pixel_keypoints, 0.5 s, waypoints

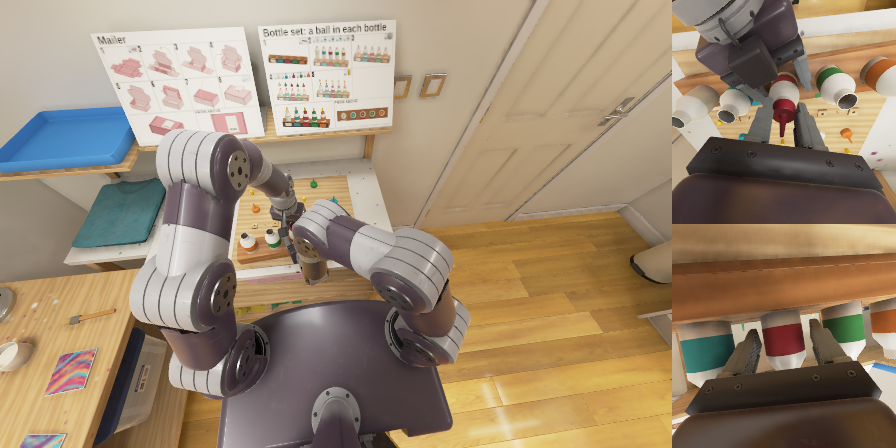R -143 46 832, -38 -41 83, -90 37 -23, 68. L -143 9 770, 1 48 88, -99 -13 9, 31. Base. Camera 806, 0 -54 -84

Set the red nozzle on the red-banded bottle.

R469542500471510500449524499 L448486491452503503464505504 B500500499
